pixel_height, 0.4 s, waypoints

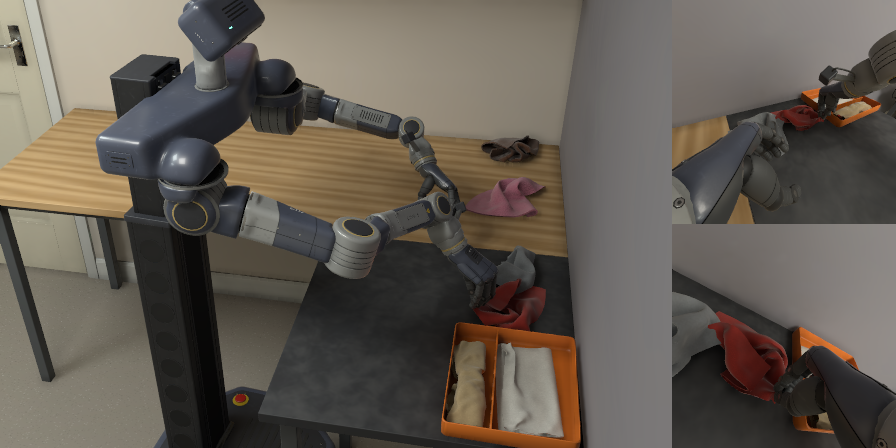R 305 1066 1359, 2 100 -1, 87 -2 -50, 0, tips 14 39 125, 21 50 126, 4 50 126, -13 47 121, -28 49 110. L 230 1007 1610, -25 76 -60, -91 2 41, 50, tips 15 -14 125, 21 -79 125, 4 -79 125, -12 -80 122, -28 -82 109. Base. Camera 1129, -1 54 84, 100 1 0

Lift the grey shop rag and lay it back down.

R474288087500498499500t503523491i499487495m500494497r500500500l500500500 L433216122500500500499t500500500i500500500r500500500l500500500 B500500500
